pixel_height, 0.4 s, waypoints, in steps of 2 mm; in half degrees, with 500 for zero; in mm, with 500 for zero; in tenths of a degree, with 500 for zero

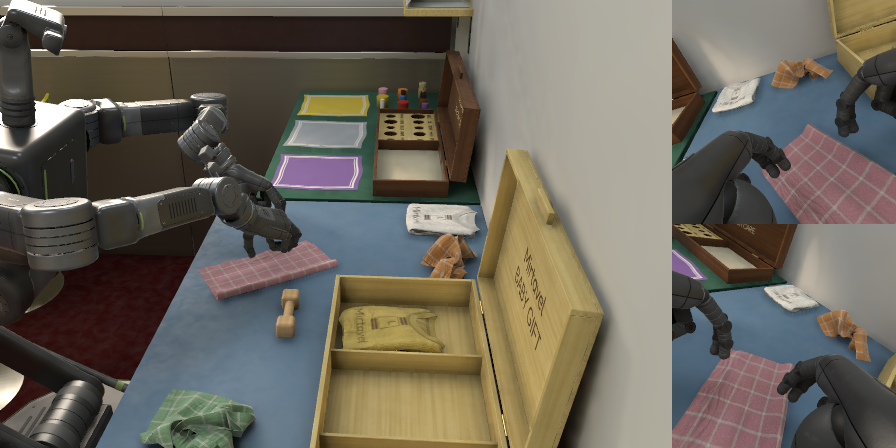R -146 679 1177, -8 95 32, 92 -5 38, 60, tips 15 9 124, 24 84 125, 6 84 125, -10 40 66, -21 39 60. L -178 678 1290, 12 94 -31, -98 7 -16, 60, tips 15 -10 124, 24 -84 125, 6 -85 125, -9 -40 66, -21 -39 60. Base. Camera 1561, -1 47 88, 100 1 0

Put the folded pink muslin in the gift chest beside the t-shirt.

R276257428500472501499t500500500i500500500m500500500r500500499l500500500 L258238428500471501501t500500500i500500500m500500500r500500501l500500500 B500500500
